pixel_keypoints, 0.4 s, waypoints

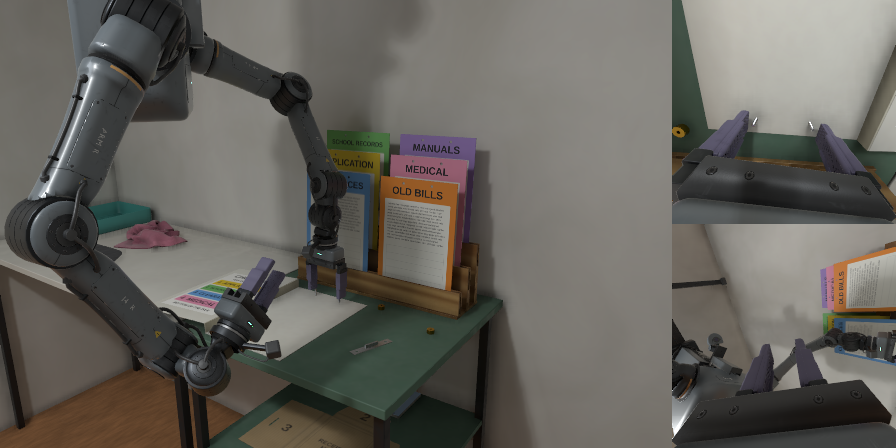R -120 87 1004, 45 -77 45, 37 62 69, 32. L -26 178 1490, 2 97 26, -75 -16 64, 94. Base. Camera 595, -1 -96 -26

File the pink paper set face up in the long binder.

R400651500 L490495467474557460511564470 B500500500
